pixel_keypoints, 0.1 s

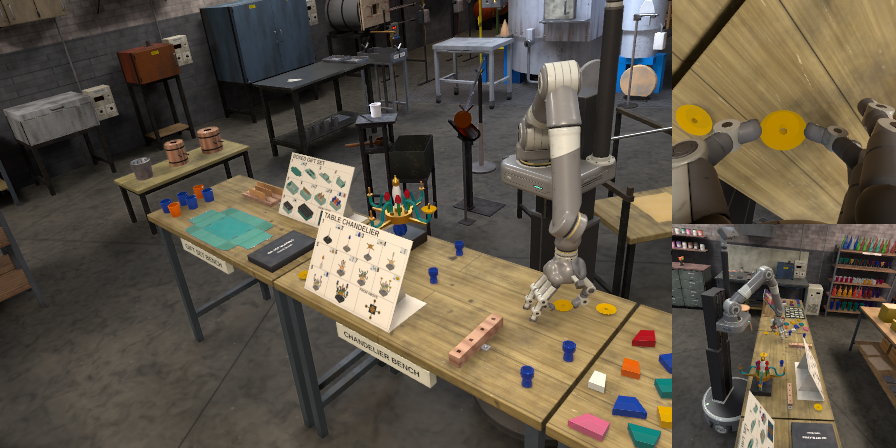R 679 246 1599, 14 88 45, -99 13 5, 48, tips 0 -38 162, 30 96 175, 0 34 165, -30 96 175. Base. Camera 1958, -14 -88 -46

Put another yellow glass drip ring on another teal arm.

R709557516717605516699608515t500509498i500498500m500487495r500498500 B500500500
